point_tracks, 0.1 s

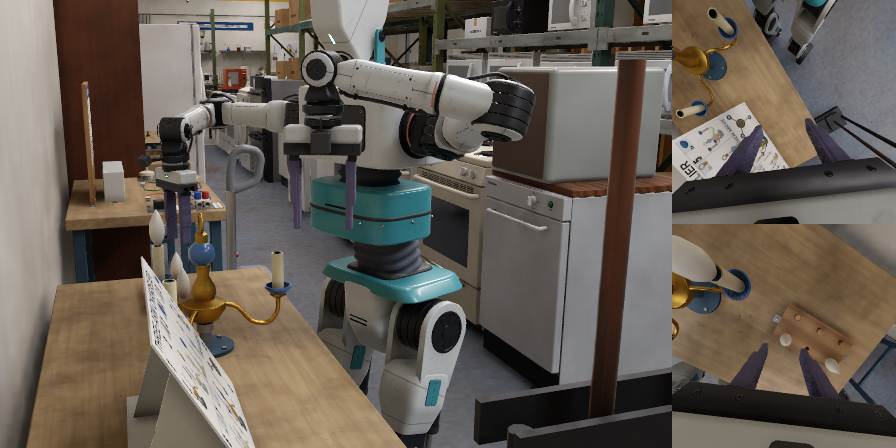R -384 31 1748, 0 98 21, -63 -16 76, 58. L -22 -4 1239, 0 98 22, 99 2 -10, 78. Base. Camera 597, 0 -98 -22
0: (175.5, 187.1, 1.722)
1: (185.5, 238.4, 1.718)
2: (170.7, 232.7, 1.777)
10: (322.3, 151.6, 1.213)
11: (350.5, 221.2, 1.235)
12: (294.5, 219.9, 1.244)
base: (0.000, 0.000, 0.000)

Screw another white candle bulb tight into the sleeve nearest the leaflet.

0: (177.4, 203.0, 1.740)
1: (189.0, 253.5, 1.740)
2: (170.9, 248.1, 1.792)
10: (322.2, 151.5, 1.213)
11: (350.5, 221.2, 1.235)
12: (294.4, 219.8, 1.244)
